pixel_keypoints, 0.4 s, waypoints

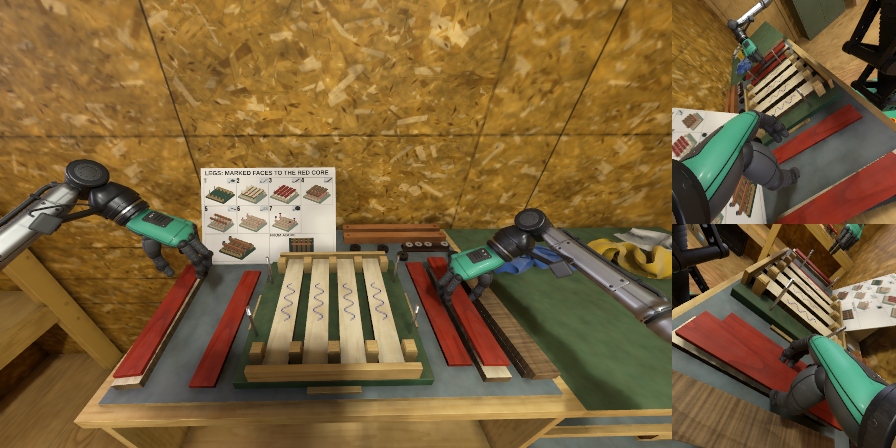R 300 178 543, 0 86 52, -100 0 -1, 41, tips 15 19 124, 23 75 125, 5 75 125, -10 41 59, -21 40 53. L -320 99 474, 0 86 52, -100 2 -3, 50, tips 15 -16 125, 23 -82 126, 6 -80 125, -10 -40 66, -22 -39 59. Base. Head 0 26. Camera 871, 0 -85 -52

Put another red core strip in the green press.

R642502407633571419613571419t504542484i498477494m500478492r500501498l500501498 L298515557305584545341581554t500505500i500499500m500498500r500500500l500500500 B500500500
